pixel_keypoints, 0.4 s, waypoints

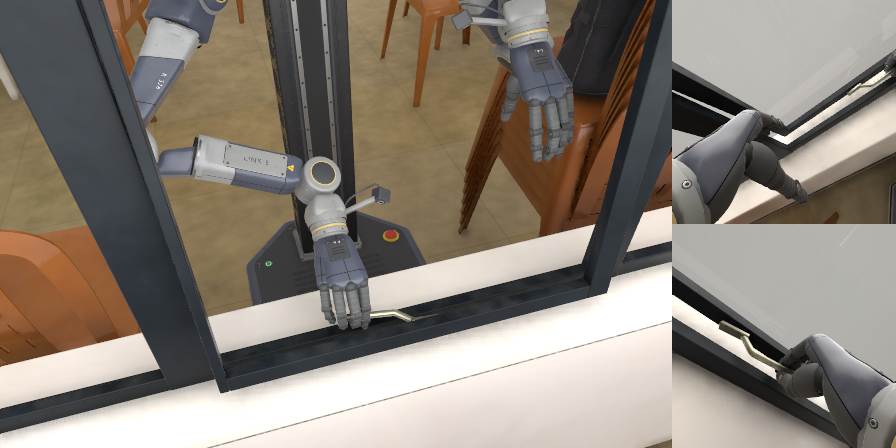R 36 153 894, 15 92 35, 20 32 -92, 0, tips 17 49 121, 21 57 126, 6 51 124, -12 52 121, -27 51 108. L 303 -147 892, 6 73 68, -25 -65 72, 96, tips 15 12 123, 21 -106 124, 4 -106 125, -13 -107 122, -28 -104 102. Camera 1382, -6 -73 -68

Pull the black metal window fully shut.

R505506527513596534515605535t503529482i497469484m499491495r500495498l502499500 L698261501667337500703393500
